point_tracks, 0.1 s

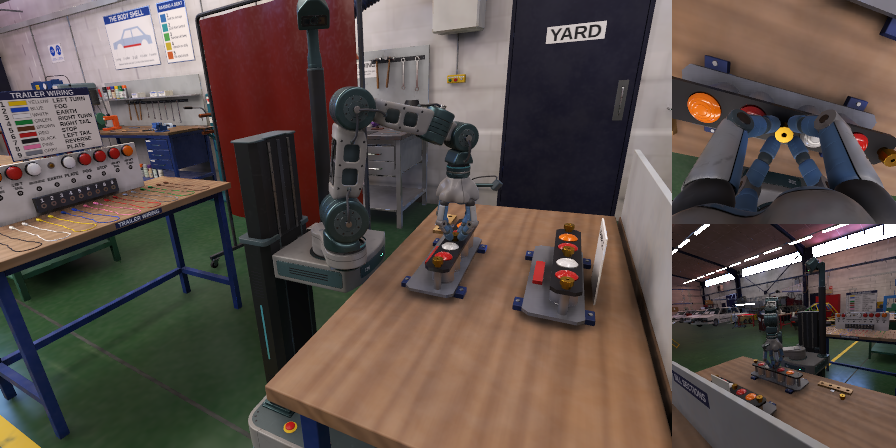R 329 23 1069, 6 93 35, -86 23 -46, 22, tips 0 -20 157, 21 0 158, 0 21 158, -21 0 158. Base. Camera 524, -7 -93 -35
0: (456.4, 189.2, 1.026)
1: (459.8, 229.4, 1.078)
2: (448.9, 233.1, 1.059)
3: (0.000, -0.020, 0.157)
4: (0.021, 0.000, 0.158)
5: (0.000, 0.021, 0.158)
6: (-0.021, 0.000, 0.158)
base: (0.000, 0.000, 0.000)

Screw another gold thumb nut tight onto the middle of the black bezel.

0: (456.2, 184.8, 1.023)
1: (460.9, 225.0, 1.076)
2: (447.4, 229.4, 1.053)
3: (0.000, -0.026, 0.156)
4: (0.027, 0.000, 0.157)
5: (0.000, 0.027, 0.157)
6: (-0.027, 0.000, 0.157)
